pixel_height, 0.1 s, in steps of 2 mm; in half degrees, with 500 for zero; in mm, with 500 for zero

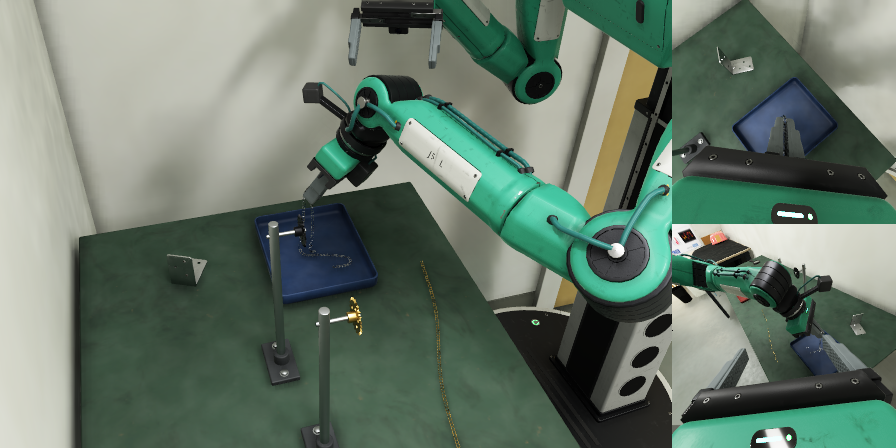R 90 470 979, -13 48 -87, -98 5 17, 110. L -27 635 855, -48 86 18, 53 12 84, 4. Camera 1583, 1 63 78, 100 -1 0

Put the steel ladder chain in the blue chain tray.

R391056557500500500500 L304203458500500500496
